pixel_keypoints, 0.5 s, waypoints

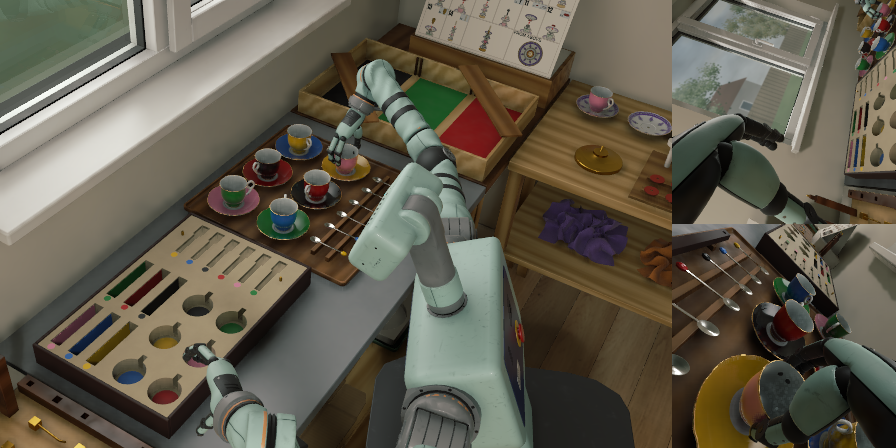R 24 -166 2082, -7 77 64, -71 41 -57, 52, tips 13 6 105, 20 71 106, 6 71 105. L -187 229 1159, -59 34 73, 15 94 -32, 81, tips 13 10 103, 18 -89 104, 3 -90 105. Camera 1259, 7 -77 -64

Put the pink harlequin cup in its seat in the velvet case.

R510313481515371480498383484t501515499i499491500m500491499 L407721500t500500500i500500500m500500500
